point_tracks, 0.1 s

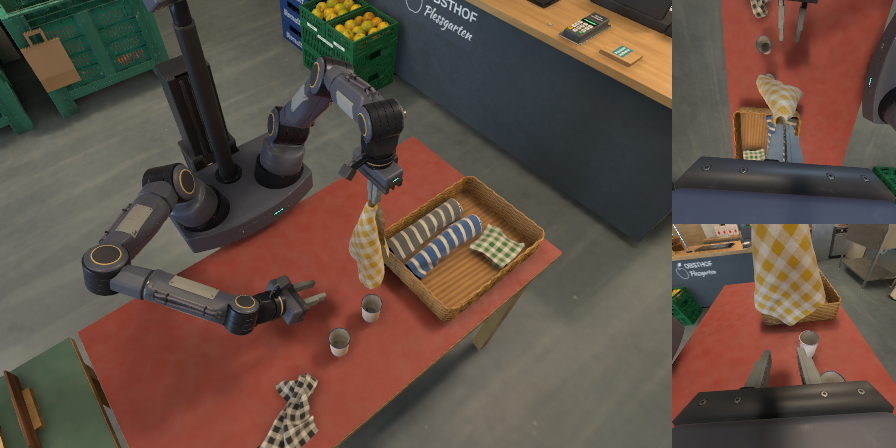R -52 171 1135, 70 -13 71, 60 64 -48, 36. L 88 -62 1004, 2 59 81, -61 -64 48, 2. Base. Camera 1216, -1 -59 -80
0: (277.6, 301.8, 1.050)
1: (308.2, 282.1, 1.148)
2: (320.9, 297.6, 1.122)
10: (376.8, 158.2, 0.908)
11: (370.5, 192.9, 1.010)
12: (376.8, 198.8, 0.999)
base: (0.000, 0.000, 0.000)

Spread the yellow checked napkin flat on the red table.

0: (277.3, 301.7, 1.050)
1: (308.0, 282.0, 1.148)
2: (320.7, 297.5, 1.122)
10: (376.6, 158.1, 0.908)
11: (370.2, 192.6, 1.010)
12: (376.7, 198.8, 0.999)
base: (-0.043, -0.014, 0.002)
